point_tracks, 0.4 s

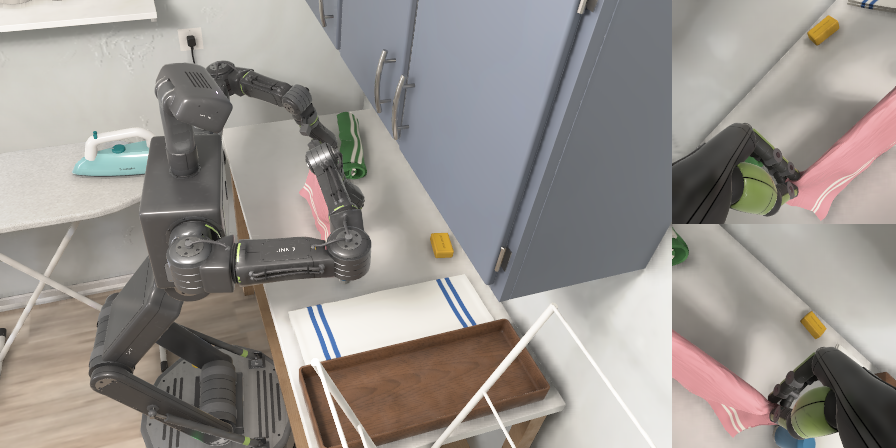R 13 -20 1600, -23 76 61, 92 -4 39, 1, tips 14 36 125, 25 50 126, 6 53 126, -11 43 56, -22 42 51. L -51 -176 1765, -25 73 64, -96 -9 -27, 0, tips 15 -37 125, 25 -49 125, 6 -52 125, -10 -43 56, -22 -42 51. Base. Camera 1228, 4 -73 -68
0: (350.8, 179.4, 1.527)
1: (336.2, 215.7, 1.596)
2: (343.4, 215.4, 1.604)
3: (0.014, 0.036, 0.125)
4: (0.025, 0.050, 0.126)
5: (0.006, 0.053, 0.126)
6: (-0.011, 0.043, 0.056)
7: (-0.022, 0.042, 0.051)
10: (327.3, 129.9, 1.688)
11: (314.3, 163.1, 1.762)
12: (320.8, 163.8, 1.768)
13: (0.015, -0.037, 0.125)
14: (0.025, -0.049, 0.125)
15: (0.006, -0.052, 0.125)
16: (-0.010, -0.043, 0.056)
17: (-0.022, -0.042, 0.051)
base: (0.000, 0.000, 0.000)

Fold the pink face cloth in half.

0: (374.1, 192.1, 1.576)
1: (359.0, 226.8, 1.645)
2: (365.6, 226.5, 1.652)
3: (0.020, 0.078, 0.103)
4: (0.018, 0.032, 0.116)
5: (0.005, 0.033, 0.114)
6: (-0.011, 0.044, 0.055)
10: (349.2, 142.3, 1.736)
11: (335.7, 174.1, 1.811)
12: (342.0, 174.8, 1.816)
13: (0.020, -0.077, 0.103)
14: (0.018, -0.031, 0.117)
15: (0.005, -0.036, 0.115)
16: (-0.011, -0.043, 0.056)
17: (-0.021, -0.041, 0.051)
